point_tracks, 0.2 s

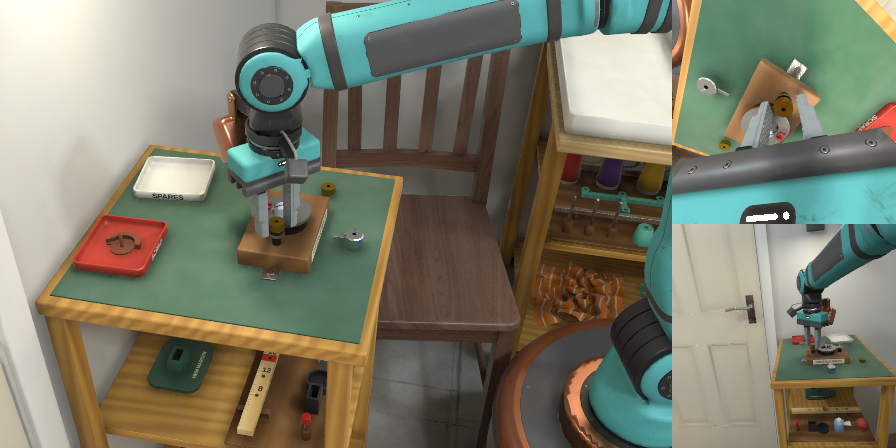R -80 -4 1013, -3 79 61, -82 33 -47, 33. Camera 1523, 3 -79 -61
0: (273.1, 143.5, 0.940)
1: (291.9, 213.8, 1.025)
2: (257.8, 226.8, 1.000)

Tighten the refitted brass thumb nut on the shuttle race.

0: (273.7, 143.5, 0.940)
1: (283.6, 209.5, 1.033)
2: (266.7, 231.5, 0.993)
